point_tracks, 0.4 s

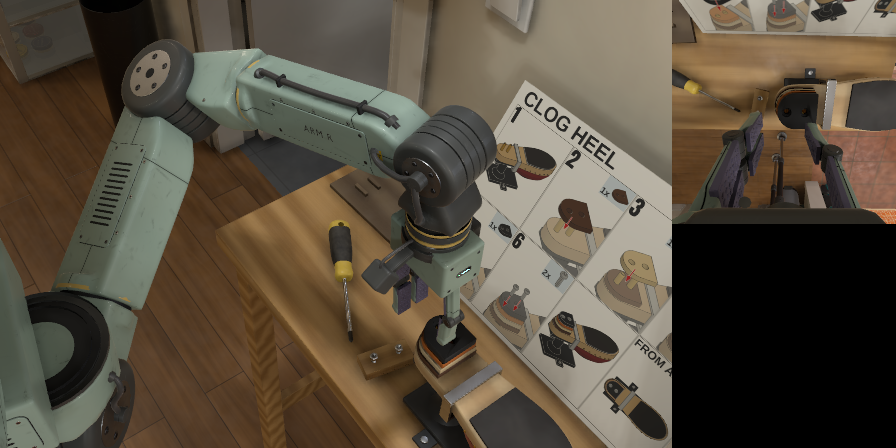R 104 99 856, 3 64 76, 58 61 -54, 49. Base. Camera 1691, 0 -66 -75
0: (434.5, 244.3, 0.764)
1: (407.9, 290.8, 0.875)
2: (447.8, 332.0, 0.838)
base: (0.000, 0.000, 0.000)

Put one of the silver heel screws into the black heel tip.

0: (351.7, 264.3, 0.815)
1: (358.7, 307.0, 0.922)
2: (380.0, 330.0, 0.898)
